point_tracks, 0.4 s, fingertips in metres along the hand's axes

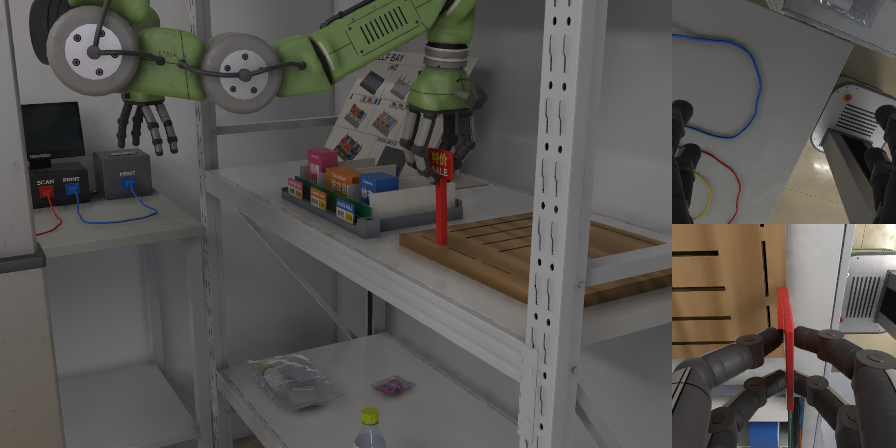R 142 -77 1113, -5 92 38, -88 14 -46, 5, tips 18 -8 145, 18 13 146, -18 6 145, -18 -3 145. L -411 -172 1675, 1 96 27, 72 18 -67, 126, tips 18 74 147, 18 -74 147, -18 -74 147, -18 74 147. Base. Camera 359, -1 -96 -27
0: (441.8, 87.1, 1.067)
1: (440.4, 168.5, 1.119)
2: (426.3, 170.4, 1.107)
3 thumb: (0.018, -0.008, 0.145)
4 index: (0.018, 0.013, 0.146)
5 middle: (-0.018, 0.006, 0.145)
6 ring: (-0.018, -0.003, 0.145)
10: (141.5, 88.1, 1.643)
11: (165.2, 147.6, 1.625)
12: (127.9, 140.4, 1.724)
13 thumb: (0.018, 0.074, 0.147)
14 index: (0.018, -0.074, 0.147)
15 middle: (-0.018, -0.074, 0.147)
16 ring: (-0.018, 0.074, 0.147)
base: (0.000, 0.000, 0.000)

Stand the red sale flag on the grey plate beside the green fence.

0: (394.7, 80.9, 1.146)
1: (394.1, 157.4, 1.196)
2: (383.1, 158.7, 1.187)
3 thumb: (0.018, 0.022, 0.125)
4 index: (0.018, -0.031, 0.113)
5 middle: (-0.018, -0.036, 0.111)
6 ring: (-0.018, 0.039, 0.109)
10: (141.3, 88.3, 1.643)
11: (165.0, 147.8, 1.625)
12: (127.6, 140.7, 1.724)
